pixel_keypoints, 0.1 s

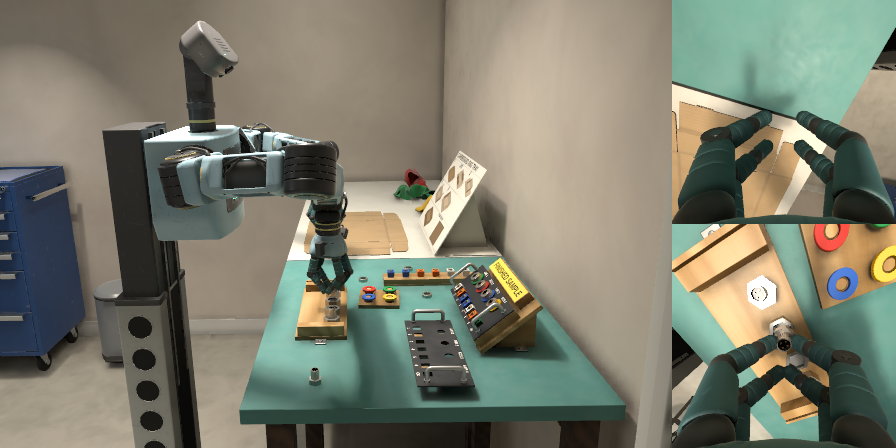R -14 149 1364, 3 97 26, 89 9 -44, 10, tips 19 -13 130, 19 13 130, -19 6 128, -19 -6 128. L -29 9 1707, 3 96 26, -96 10 -26, 24, tips 19 20 131, 19 -20 131, -19 -20 131, -19 19 131. Base. Camera 561, -3 -97 -26

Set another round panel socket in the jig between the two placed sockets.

R490523502489594500496596503t500511496i500483492m500489495r500511495 L488444500481504499498502501i500500500m500500500r500500500 B500500500
